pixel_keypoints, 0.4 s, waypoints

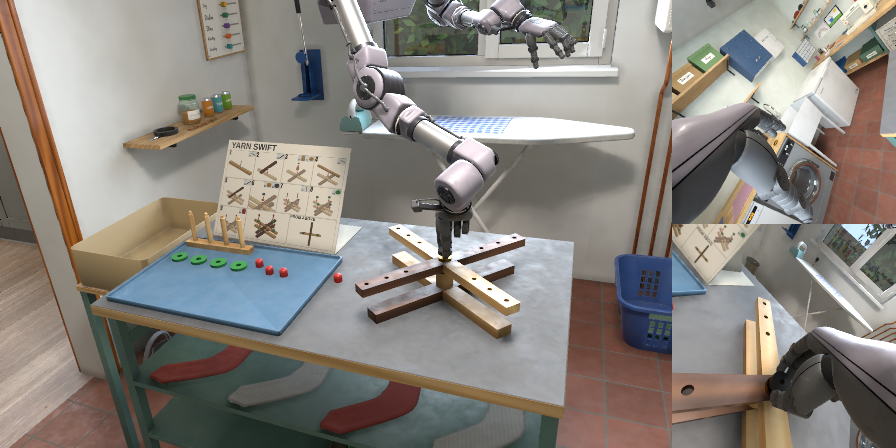R 249 58 1231, 7 91 41, 11 -41 90, 23, tips 15 28 124, 22 67 125, 5 66 125, -11 40 63, -27 38 57. L 634 -488 1603, 42 90 15, -35 1 94, 96, tips 15 12 123, 26 -105 124, 5 -106 125, -16 -106 122, -40 -102 103. Base. Camera 691, -7 -91 -41

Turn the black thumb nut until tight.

R608463500604540508610533492t502518495i499491498m500490497r500501495l500500497 L696197500 B500500500
